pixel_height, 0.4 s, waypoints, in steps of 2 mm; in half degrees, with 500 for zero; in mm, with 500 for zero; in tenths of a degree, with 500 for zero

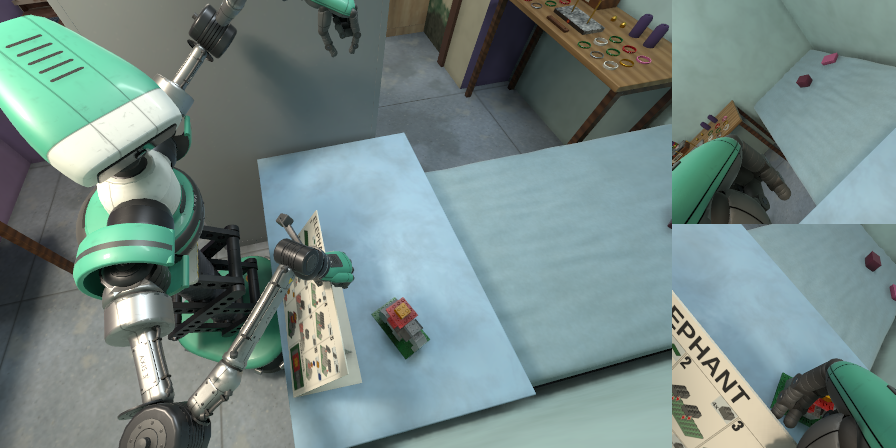R -37 717 290, -19 98 -9, 87 21 44, 28, tips 16 25 124, 23 68 126, 6 68 125, -10 42 60, -22 40 54. L 5 395 717, 11 99 2, -99 11 -4, 14, tips 15 -27 124, 15 -67 125, 7 -43 74, -10 -40 66, -21 -39 60. Base. Camera 1697, -2 85 53, 100 3 0

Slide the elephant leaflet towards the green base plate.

R327278490500500500554t500470500i500529500m500529500r500499504l500499504 L342048651500500500499t500500500i500500500m500500500r500500499l500500500 B500500500
